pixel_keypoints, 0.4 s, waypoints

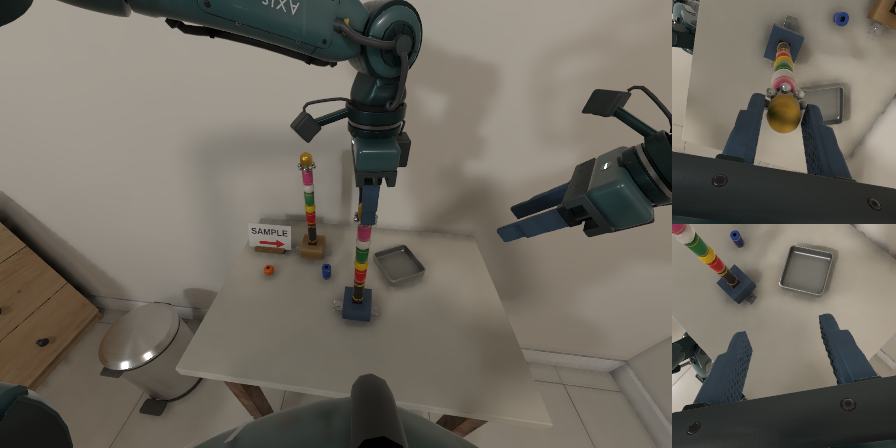R 256 -5 355, -44 35 83, 67 -48 56, 57. L 47 -23 385, 1 76 65, 0 -65 76, 32. Base. Camera 510, 0 -76 -65

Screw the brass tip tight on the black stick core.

R799430497671514501685475499 L536359501528465487530488515 B499500500
